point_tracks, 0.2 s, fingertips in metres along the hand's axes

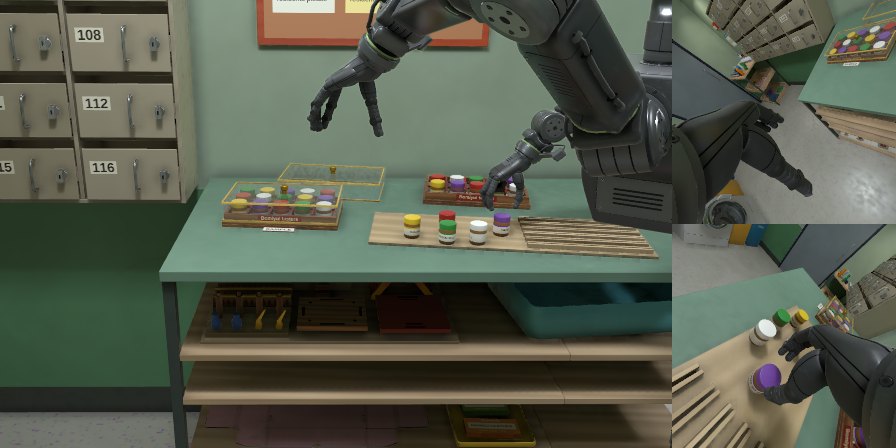R 379 -44 1609, -1 94 34, -99 4 -13, 47, tips 12 9 105, 20 69 106, 5 69 106, -8 34 55, -18 32 50. L 21 -151 1105, -1 94 34, 87 17 -47, 81, tips 13 10 103, 18 -89 104, 3 -90 105, -11 -90 102, -24 -88 86. Base. Camera 581, 1 -94 -34
0: (506.7, 152.0, 1.568)
1: (516.3, 203.1, 1.613)
2: (487.9, 204.2, 1.604)
3 thumb: (0.012, 0.009, 0.105)
4 index: (0.020, 0.069, 0.106)
5 middle: (0.005, 0.069, 0.106)
6 ring: (-0.008, 0.034, 0.055)
7 little: (-0.018, 0.032, 0.050)
10: (349.7, 46.9, 1.064)
11: (377.6, 129.6, 1.081)
12: (321.0, 122.5, 1.128)
13 thumb: (0.013, 0.010, 0.103)
14 index: (0.018, -0.089, 0.104)
15 middle: (0.003, -0.090, 0.105)
16 ring: (-0.011, -0.090, 0.102)
17 little: (-0.024, -0.088, 0.086)
base: (0.000, 0.000, 0.000)

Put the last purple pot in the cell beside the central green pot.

0: (506.4, 156.6, 1.573)
1: (516.0, 207.4, 1.618)
2: (487.6, 208.6, 1.609)
6 ring: (-0.008, 0.034, 0.056)
10: (349.7, 46.9, 1.064)
11: (377.7, 129.5, 1.081)
12: (321.0, 122.5, 1.128)
